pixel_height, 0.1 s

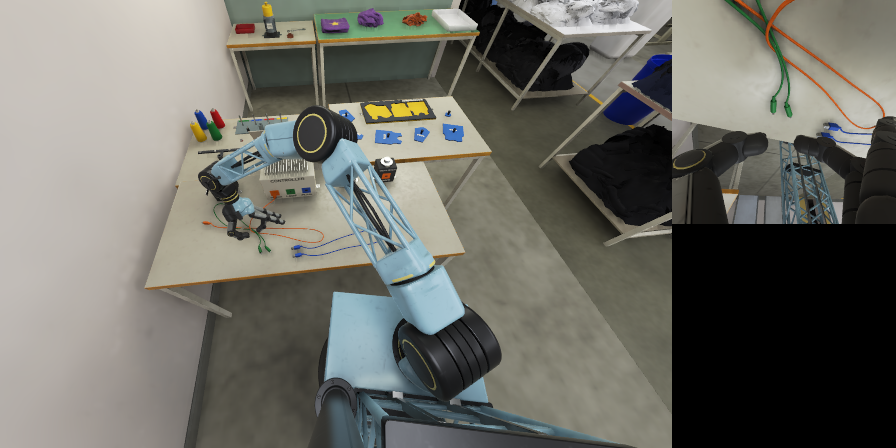R -343 821 468, 24 93 -28, 88 -9 46, 30, tips 0 -31 157, 30 120 161, 0 22 160, -30 124 157. Base. Camera 932, 0 85 53, 100 0 0

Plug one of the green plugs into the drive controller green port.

R252236096500501501494t500506501i500505496m500500500r500500500 B500500500
